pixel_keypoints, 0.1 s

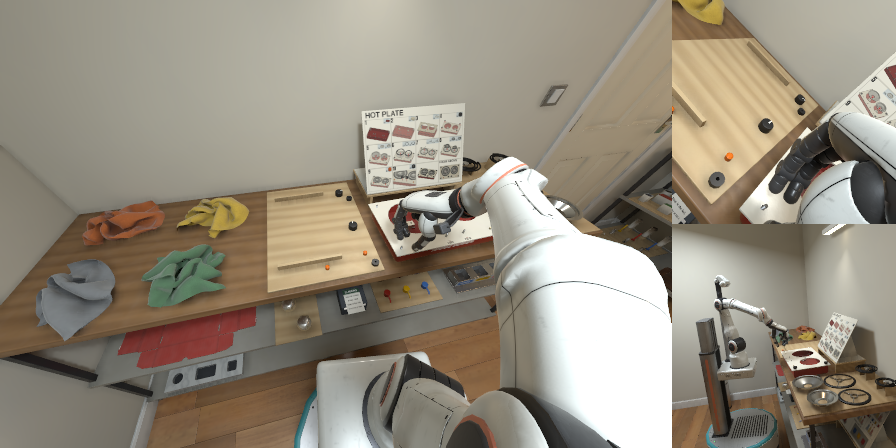R 211 43 640, 1 70 72, -48 -62 62, 29, tips 21 41 177, 33 91 178, 9 92 178, -14 57 94, -30 55 85. Base. Head -5 45. Camera 621, 0 -71 -71

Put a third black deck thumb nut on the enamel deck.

R567477513566532511550515511t500500500i500500500m500500500r500500500l500500500 B500500500 E500499
